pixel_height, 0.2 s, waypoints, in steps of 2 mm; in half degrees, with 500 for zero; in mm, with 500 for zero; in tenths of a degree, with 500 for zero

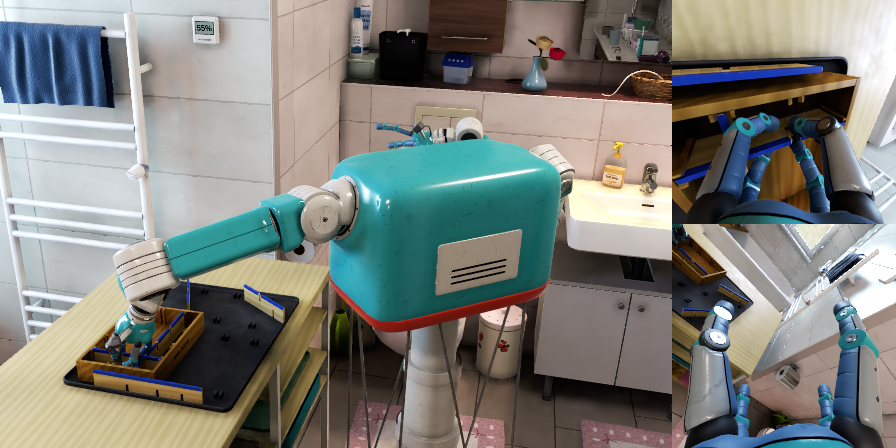R 140 554 1820, -93 30 20, 21 -1 98, 126, tips 0 -73 123, 72 0 123, 0 72 123, -72 0 123. L -460 906 1399, -40 91 12, -81 -28 -51, 24, tips 0 17 123, 16 0 123, 0 -20 123, -16 0 123. Base. Camera 1754, 1 38 92, 100 -1 0

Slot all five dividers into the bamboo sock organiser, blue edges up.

R387152600 L123354427500500500504t500502500i503500500m500497500r499500500
